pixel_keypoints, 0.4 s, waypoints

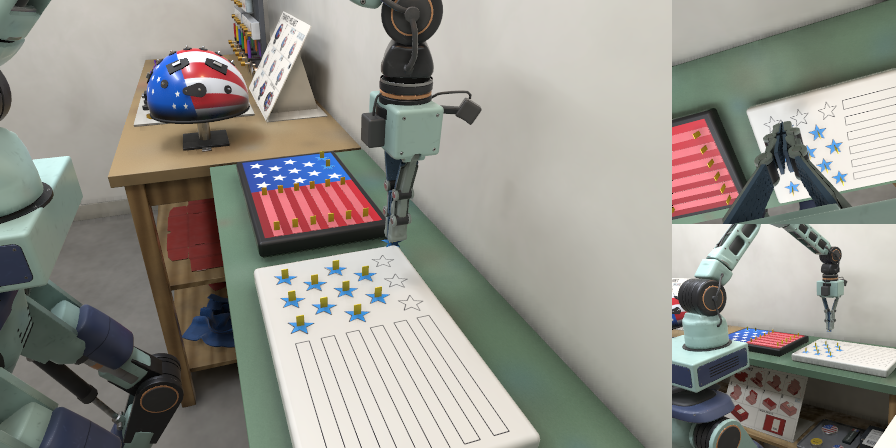R 85 4 664, 0 86 50, 28 48 -83, 0. Base. Camera 442, -1 -87 -50

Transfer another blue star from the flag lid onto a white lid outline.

R585440409574557418580571416
